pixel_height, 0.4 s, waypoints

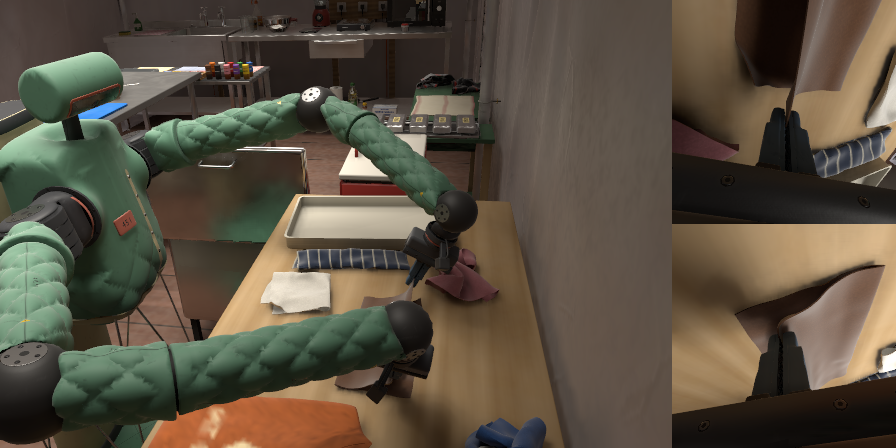R 75 701 766, -2 86 51, -96 -17 24, 2. L 143 684 1041, -38 90 19, -88 -42 22, 2. Base. Camera 746, -2 46 89, 100 4 0

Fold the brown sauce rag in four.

R400379029498501500498 L416284052502501507502 B500500500
